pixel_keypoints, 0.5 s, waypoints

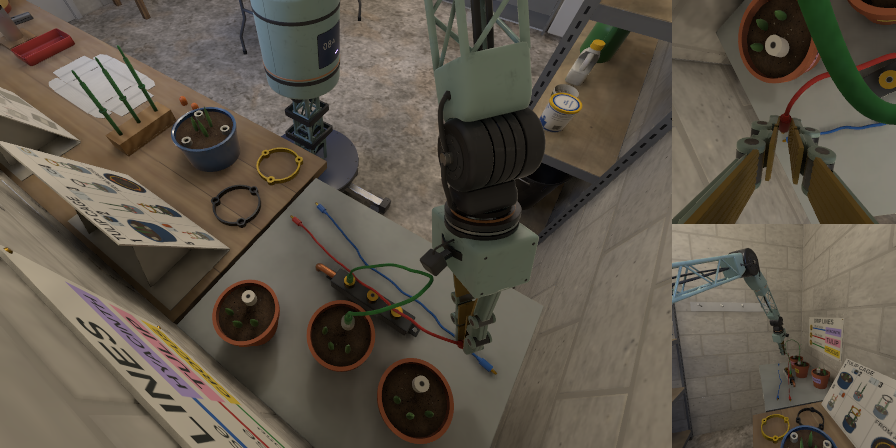R 229 192 553, 17 82 54, -23 -50 83, 13. Camera 734, -1 -52 -86

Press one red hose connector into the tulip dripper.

R631598437618693440608680418
